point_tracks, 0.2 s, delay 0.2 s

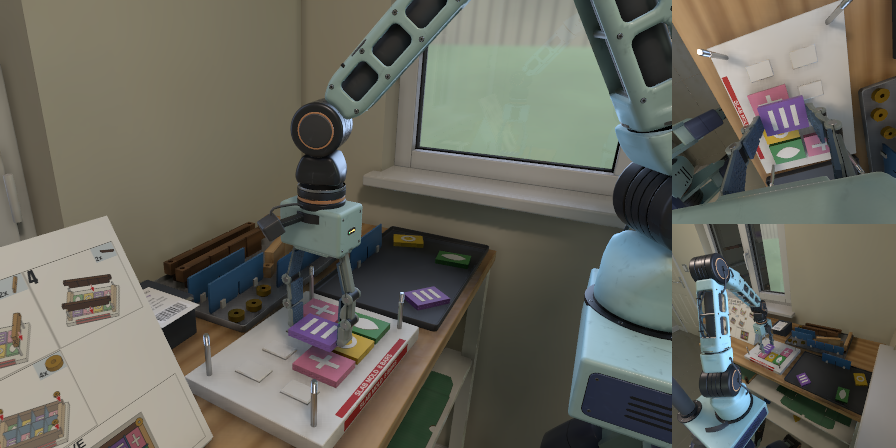R -24 142 681, -3 94 35, -84 -21 50, 73. Base. Camera 1237, 2 -94 -35
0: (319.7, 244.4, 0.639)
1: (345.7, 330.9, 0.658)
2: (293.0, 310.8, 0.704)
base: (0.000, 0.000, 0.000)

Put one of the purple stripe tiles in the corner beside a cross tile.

0: (299.9, 281.3, 0.577)
1: (327.8, 374.8, 0.597)
2: (273.8, 352.0, 0.639)
